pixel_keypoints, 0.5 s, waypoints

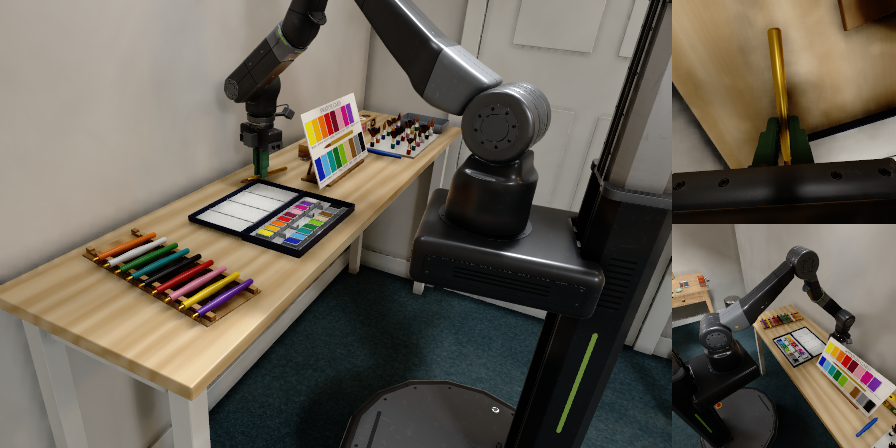R -195 -136 1285, -7 89 45, 75 34 -57, 10. Base. Camera 497, 7 -89 -45

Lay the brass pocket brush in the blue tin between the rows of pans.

R435338429432408430437412435
